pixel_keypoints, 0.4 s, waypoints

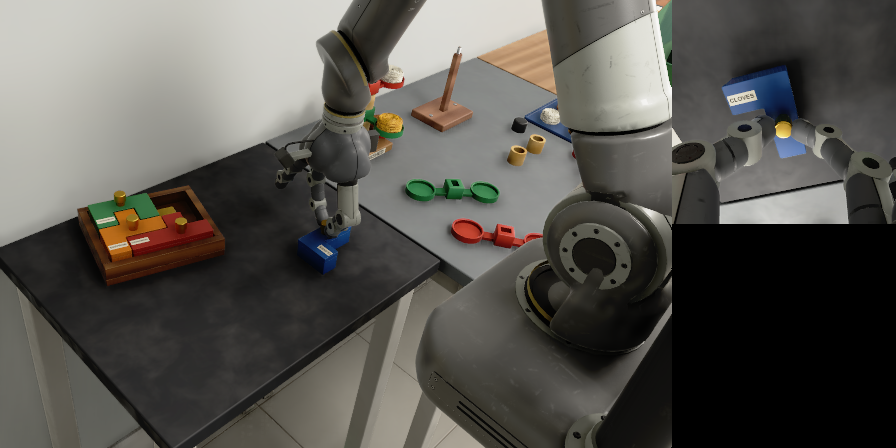R -14 -8 1056, -13 78 62, -47 -60 65, 11, tips 0 -19 175, 30 113 166, 0 15 177, -30 113 166. Camera 706, 13 -78 -61

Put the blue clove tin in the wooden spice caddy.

R498393498492493501486482495t500521491i500487508m500468484r500487508
